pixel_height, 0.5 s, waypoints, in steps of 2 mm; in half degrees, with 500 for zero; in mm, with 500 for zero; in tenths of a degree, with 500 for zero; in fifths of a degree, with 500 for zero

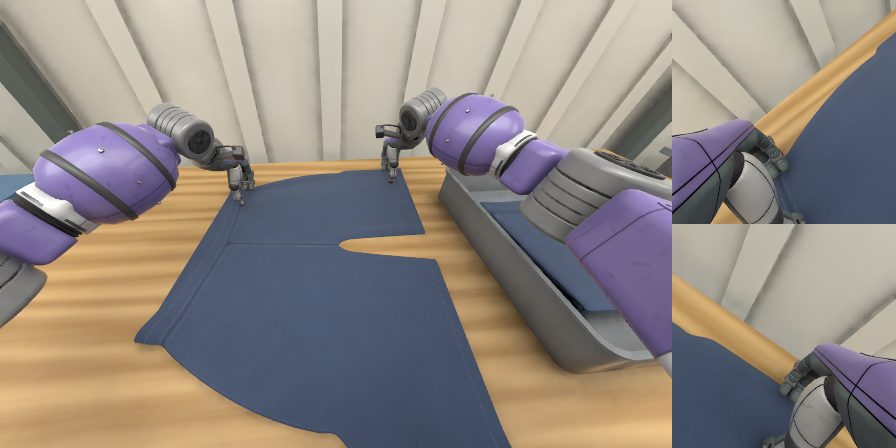R 152 335 577, 1 100 1, -5 -1 100, 50, tips 15 14 124, 21 79 125, 4 80 125, -12 80 122. L -232 334 473, 0 100 0, -3 0 -100, 49, tips 15 -15 124, 21 -79 125, 4 -79 126, -12 -80 122. Base. Head -9 43. Camera 1151, 0 68 73, 100 0 0

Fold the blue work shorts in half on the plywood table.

R387173406500500500494t500506499i500497499m500498499r500495500 L245194406500500500496t500494500i500503500m500501499r500505500 B500500500 E499500
